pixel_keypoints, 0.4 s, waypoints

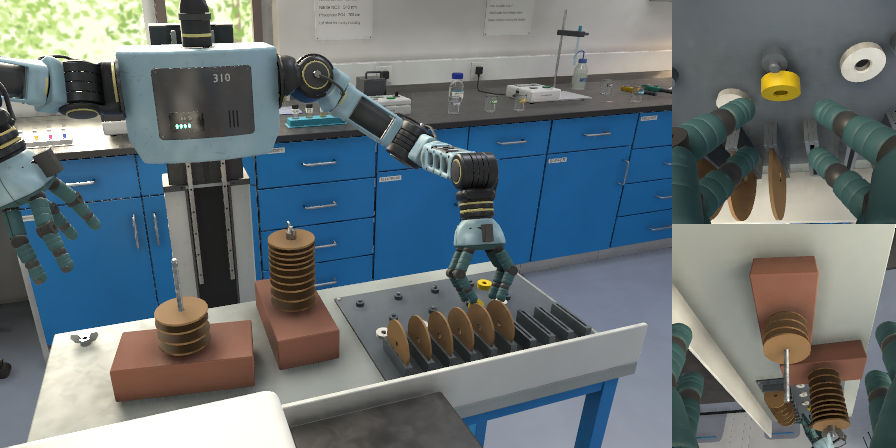R -362 29 722, 37 83 41, -14 -39 91, 112, tips 19 -66 131, 19 66 131, -19 66 131, -19 -66 131. L 261 124 957, 6 100 -4, 99 -5 13, 35, tips 18 26 131, 19 -26 132, -19 -26 131, -19 25 131. Base. Camera 534, 0 -92 -39

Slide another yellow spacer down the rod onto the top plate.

R177413501t500500500i500500500m500500500r500500500 L638518505655615508629619509i500500500m500501500r500501500
